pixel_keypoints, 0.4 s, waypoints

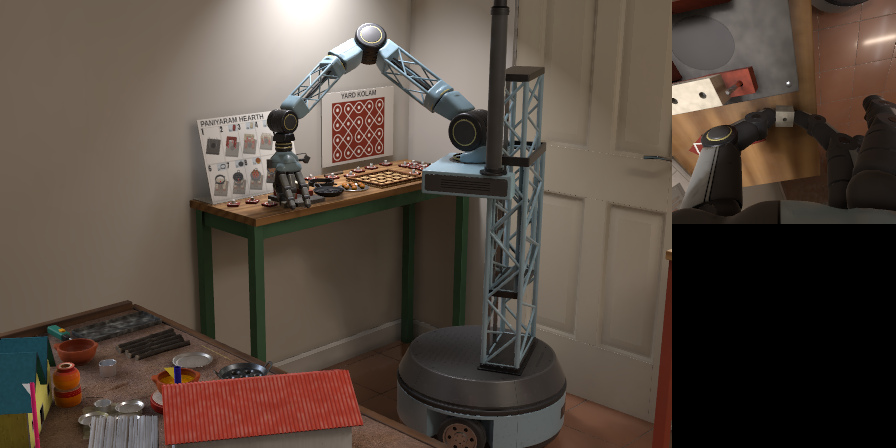R -176 -82 3257, 2 98 22, 50 18 -85, 20, tips 0 -22 176, 30 108 169, 0 21 178, -30 113 167. Base. Camera 770, 0 -97 -25

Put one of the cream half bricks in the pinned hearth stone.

R448406499448456497451458501t500505498i500498502m500492497r500502498 B500500500
